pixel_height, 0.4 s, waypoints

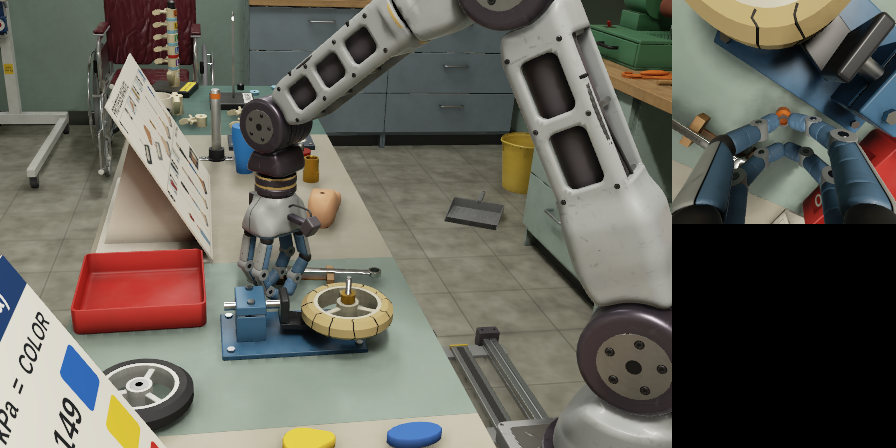R -70 524 980, 0 100 -1, -72 -1 -69, 8, tips 18 -12 146, 18 12 146, -18 5 143, -18 -6 143. Camera 551, 2 39 92, 100 -4 0

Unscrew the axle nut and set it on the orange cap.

R273284028500500500504t500497500i500502500m500502500r500498500
